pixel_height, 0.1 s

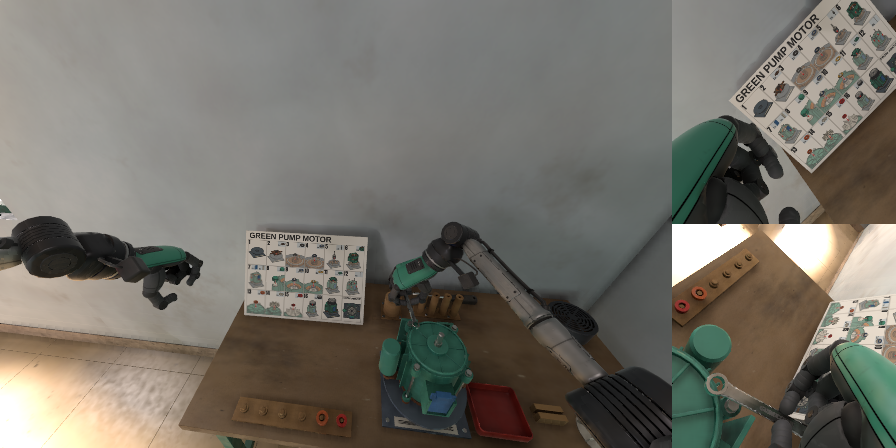R 181 516 411, 11 99 0, -99 11 3, 0, tips 18 35 106, 19 55 108, 6 45 63, -10 42 102, -29 69 108. L -305 385 334, 0 100 0, -32 0 -95, 15, tips 17 -26 106, 18 -68 108, 6 -44 74, -10 -40 66, -21 -39 59. Base. Camera 756, 0 55 83, 100 0 0

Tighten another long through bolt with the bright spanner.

R404306248500480500499t501504498i500497499m500500501r500500500l500500500 L182292371500500500501t500500501i500500500m500500500r500500500l500500500 B500500500
